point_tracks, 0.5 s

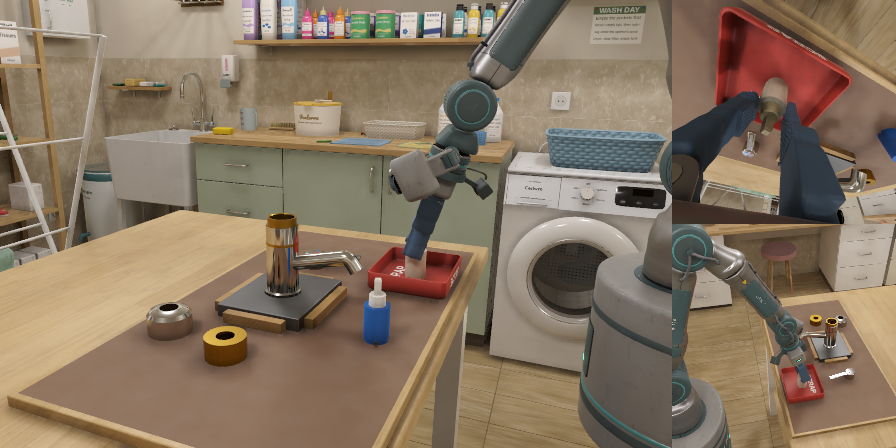R 130 43 912, -29 90 31, -22 26 -94, 32. Camera 354, 1 -96 -26
0: (438.6, 181.8, 0.875)
1: (414.4, 244.1, 0.937)
2: (411.6, 253.5, 0.888)

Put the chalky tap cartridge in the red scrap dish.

0: (438.3, 183.2, 0.875)
1: (414.7, 243.6, 0.948)
2: (410.7, 257.1, 0.878)
